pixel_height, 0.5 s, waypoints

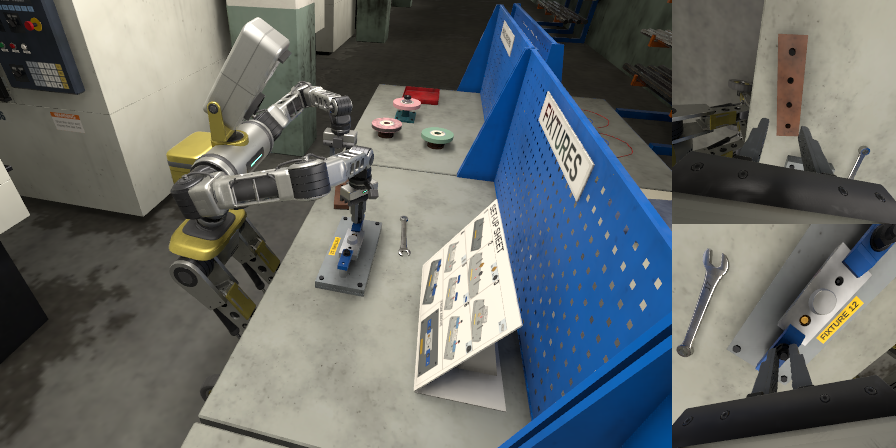R 80 707 1016, 1 100 0, -80 0 -61, 16. L 24 651 1277, 0 100 0, 97 0 -24, 42. Base. Camera 797, 1 59 81, 100 -2 0

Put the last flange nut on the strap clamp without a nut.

R357216090500631500484 L339162146500500500500 B500500500
